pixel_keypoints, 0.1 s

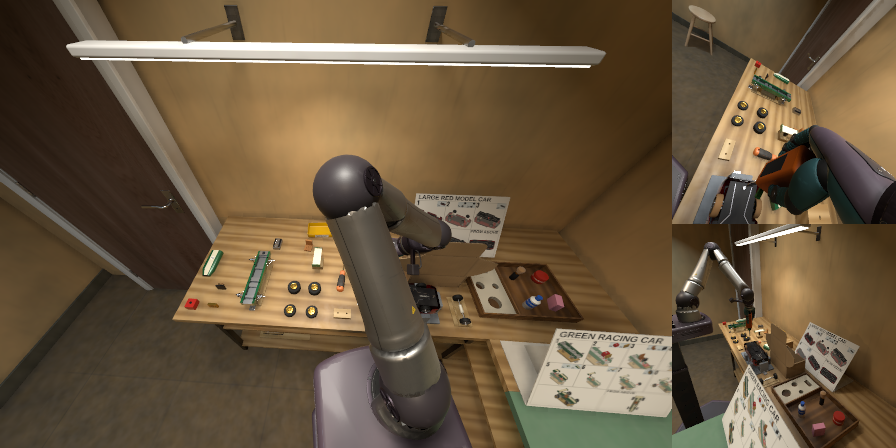R 143 144 746, 0 68 73, -92 -29 27, 36, tips 16 20 124, 21 72 125, 4 71 125, -13 69 122, -28 88 110. Base. Camera 926, 0 -68 -73

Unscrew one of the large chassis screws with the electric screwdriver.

R547530499548566502536560496t499533489i499481496m500491497r501495499l500501500 B500500500
